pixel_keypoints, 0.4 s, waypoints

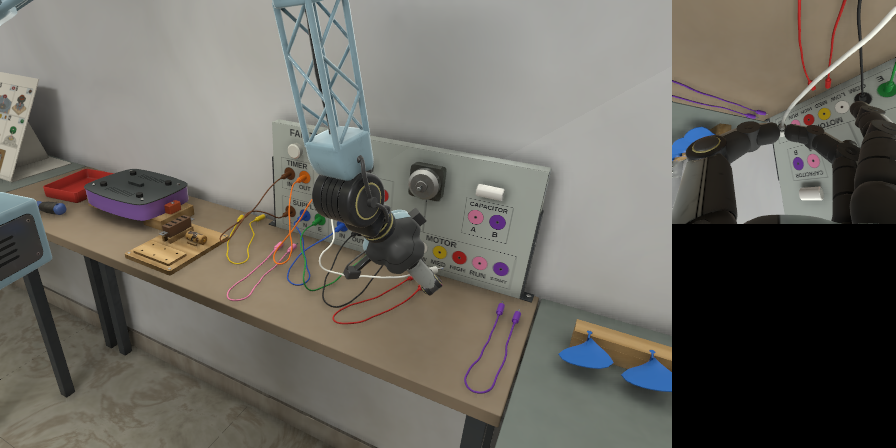R 167 88 910, 54 47 70, -37 -62 69, 5, tips 0 -17 158, 30 95 176, 0 11 161, -30 98 175. Camera 601, 2 -89 -45

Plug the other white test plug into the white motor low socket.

R561540532571569561563561550t500519486i500500500m500470477
